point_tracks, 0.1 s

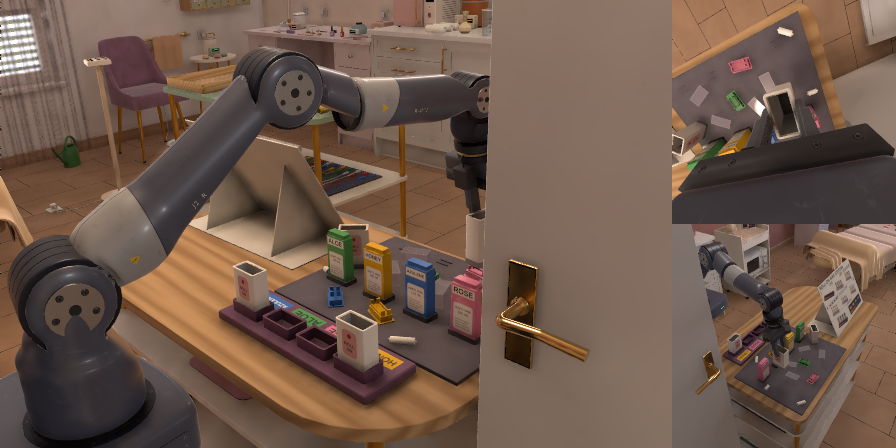R 256 -10 1174, 21 85 48, 60 27 -75, 33. Base. Camera 647, -5 -92 -38
0: (476.5, 154.1, 1.117)
1: (472.5, 213.2, 1.194)
2: (496.2, 221.6, 1.154)
base: (0.000, 0.000, 0.000)

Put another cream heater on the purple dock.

0: (462.0, 150.1, 1.100)
1: (463.8, 212.6, 1.167)
2: (473.7, 215.1, 1.154)
